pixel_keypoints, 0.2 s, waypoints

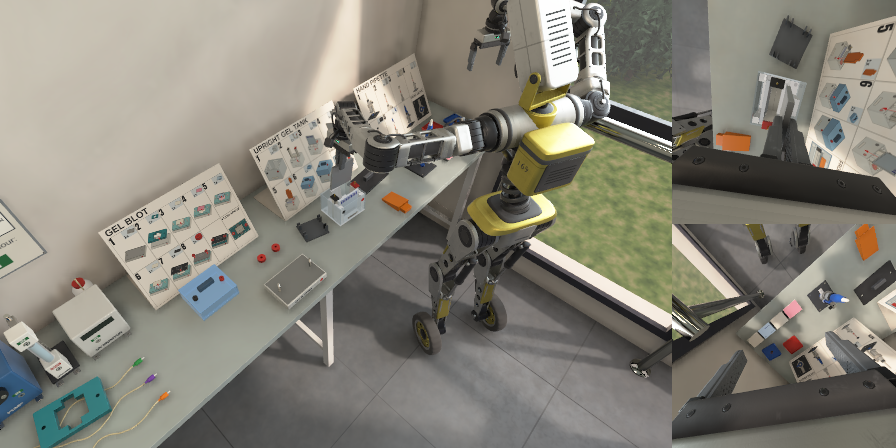R 533 -574 1468, 0 66 75, -94 25 -22, 110. L 14 -206 1428, -8 71 70, -67 -56 49, 7. Base. Camera 1163, 0 -66 -75

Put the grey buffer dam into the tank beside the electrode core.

R656210500 L506374511502415508505419512 B500500500
